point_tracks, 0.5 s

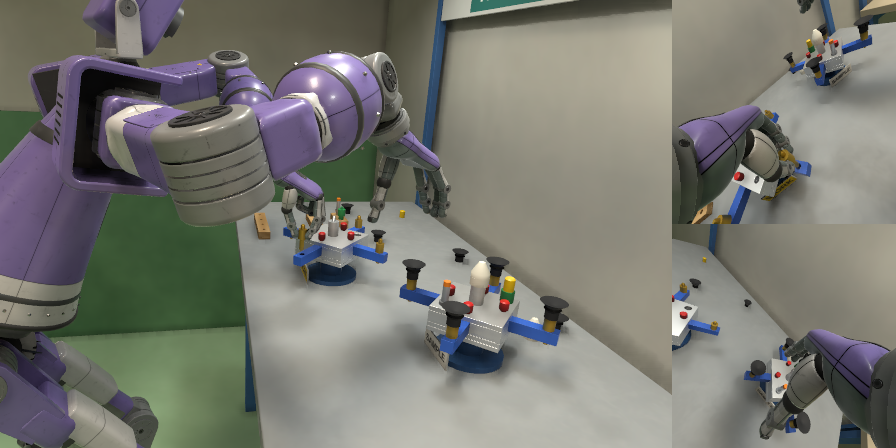R 107 -20 790, -6 95 31, 84 -12 53, 96, tips 15 -12 123, 21 106 124, 4 106 125, -13 107 122. L -68 16 1012, -6 95 31, -99 -2 -11, 10, tips 15 -33 124, 24 -58 126, 6 -57 125, -10 -43 56. Base. Camera 468, 6 -95 -31
0: (410.3, 135.0, 0.753)
1: (373.2, 214.4, 0.759)
2: (428.9, 206.7, 0.821)
3: (0.015, -0.012, 0.123)
4: (0.021, 0.106, 0.124)
5: (0.004, 0.106, 0.125)
6: (-0.013, 0.107, 0.122)
10: (303.8, 173.2, 0.975)
11: (294.3, 230.5, 1.010)
12: (308.8, 230.9, 1.013)
13: (0.015, -0.033, 0.124)
14: (0.024, -0.058, 0.126)
15: (0.006, -0.057, 0.125)
16: (-0.010, -0.043, 0.056)
base: (0.000, 0.000, 0.000)

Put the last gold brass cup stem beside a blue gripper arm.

0: (410.2, 135.1, 0.753)
1: (373.1, 214.5, 0.759)
2: (428.8, 206.8, 0.821)
10: (303.6, 174.7, 0.977)
11: (297.6, 231.9, 1.013)
12: (307.4, 232.0, 1.015)
13: (0.017, -0.046, 0.120)
14: (0.022, -0.050, 0.123)
15: (0.006, -0.051, 0.122)
